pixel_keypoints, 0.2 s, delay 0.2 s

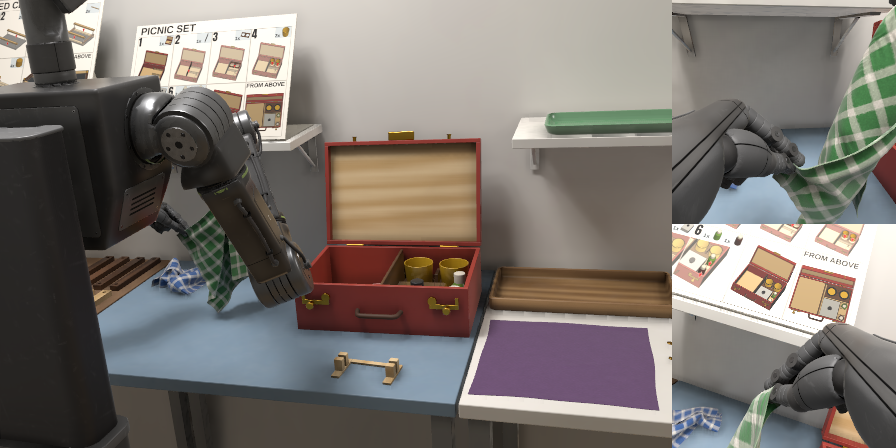R -220 -127 1567, -30 63 71, 32 -64 70, 0, tips 14 34 105, 20 39 104, 6 38 106, -8 36 47, -18 35 43. L -325 15 1592, 76 59 28, -3 46 -89, 0, tips 10 -40 104, 22 -39 104, 3 -45 107, -9 -36 47, -18 -35 43. Base. Camera 1468, -8 -95 -29

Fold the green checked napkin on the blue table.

R419368496404430498409423498t502525489i496491495m497489493r500499499l501499501 L296416504334479512338472510t505478490i495508496m502513492r500500500l500500500 B500500500
